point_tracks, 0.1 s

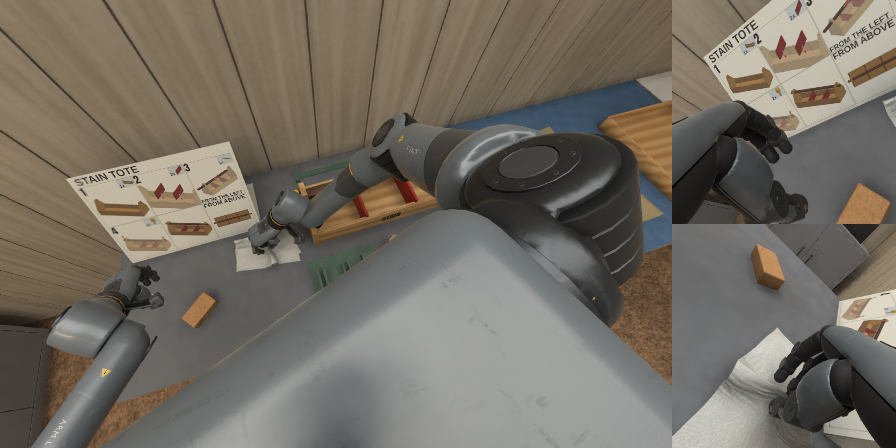R -215 72 869, -1 40 92, -95 29 -14, 8, tips 17 37 124, 26 72 125, 6 51 125, -13 40 67. L -432 159 646, 1 43 90, 53 76 -37, 46, tips 17 -16 123, 26 -78 125, 6 -78 124, -13 -40 66. Base. Head -36 64. Camera 847, 0 -44 -90
0: (258.5, 231.5, 0.759)
1: (272.0, 244.2, 0.871)
2: (263.6, 246.8, 0.867)
3: (0.017, 0.037, 0.124)
4: (0.026, 0.072, 0.125)
5: (0.006, 0.051, 0.125)
6: (-0.013, 0.040, 0.067)
10: (115.7, 277.2, 0.537)
11: (157.1, 302.1, 0.633)
12: (149.2, 278.2, 0.658)
13: (0.017, -0.016, 0.123)
14: (0.026, -0.078, 0.125)
15: (0.006, -0.078, 0.124)
16: (-0.013, -0.040, 0.066)
base: (0.000, 0.000, 0.000)
head: (-0.625, 1.119)

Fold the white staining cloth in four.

0: (256.1, 228.2, 0.737)
1: (269.6, 242.0, 0.849)
2: (262.5, 244.1, 0.846)
3: (0.017, 0.042, 0.124)
5: (0.006, 0.050, 0.124)
6: (-0.013, 0.040, 0.066)
10: (115.8, 277.4, 0.537)
11: (157.2, 302.2, 0.634)
12: (149.3, 278.3, 0.658)
14: (0.026, -0.079, 0.125)
16: (-0.014, -0.041, 0.066)
